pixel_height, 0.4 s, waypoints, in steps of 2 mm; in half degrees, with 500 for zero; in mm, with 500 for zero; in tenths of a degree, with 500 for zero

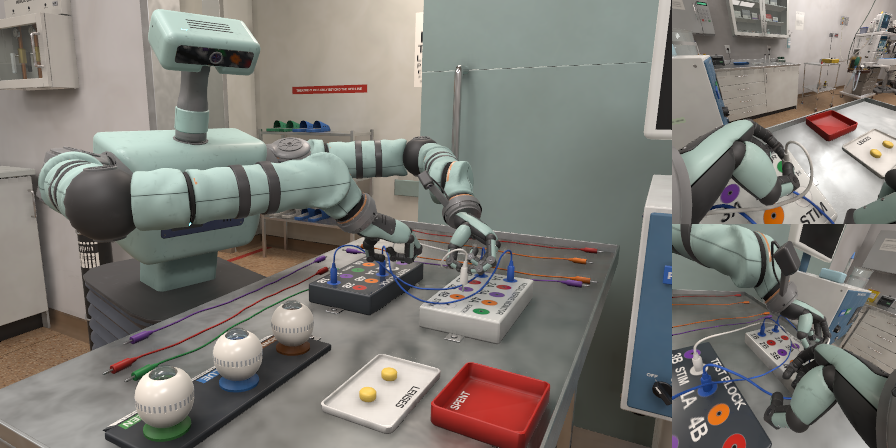R 91 246 829, 6 87 49, 99 0 -13, 12, tips 15 22 91, 15 57 92, 5 37 62. L 195 247 772, -45 72 -53, -76 0 65, 1, tips 15 -30 91, 15 -49 92, 6 -38 53. Base. Camera 1194, 0 21 98, 100 0 0

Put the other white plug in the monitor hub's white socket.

R390275459500500500501t500501500i500500500m500500499 L463273473500500500499t503481488i504518488m500500500
